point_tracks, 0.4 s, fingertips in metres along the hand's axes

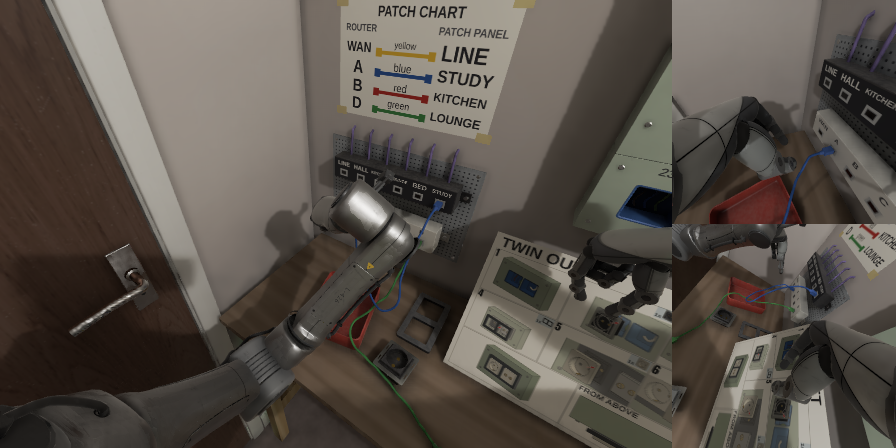R 391 114 447, 10 81 57, -57 -43 70, 11, tips 15 31 134, 16 70 136, 7 47 80, -11 43 71. L 22 1 691, 33 37 87, 82 36 -46, 12, tips 15 -31 135, 16 -70 135, 7 -47 80, -11 -43 71. Base. Head 19 37. Camera 1429, 0 -80 -60
0: (634.5, 236.3, 0.378)
1: (609.0, 306.1, 0.436)
2: (584.2, 293.3, 0.458)
3 thumb: (0.015, 0.031, 0.134)
4 index: (0.016, 0.070, 0.136)
5 middle: (0.007, 0.047, 0.080)
6 ring: (-0.011, 0.043, 0.071)
10: (326.2, 201.1, 0.587)
11: (350.3, 226.1, 0.684)
12: (338.8, 221.2, 0.699)
13 thumb: (0.015, -0.031, 0.135)
14 index: (0.016, -0.070, 0.135)
15 middle: (0.007, -0.047, 0.080)
16 ring: (-0.011, -0.043, 0.071)
base: (0.000, 0.000, 0.000)
head: (0.331, 0.642)

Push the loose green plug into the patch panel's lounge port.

0: (634.6, 236.3, 0.378)
1: (609.1, 306.1, 0.436)
2: (584.2, 293.3, 0.458)
5 middle: (0.007, 0.047, 0.079)
10: (316.7, 204.6, 0.571)
11: (350.0, 235.2, 0.650)
12: (342.0, 227.6, 0.671)
14 index: (0.017, -0.070, 0.135)
16 ring: (-0.011, -0.044, 0.070)
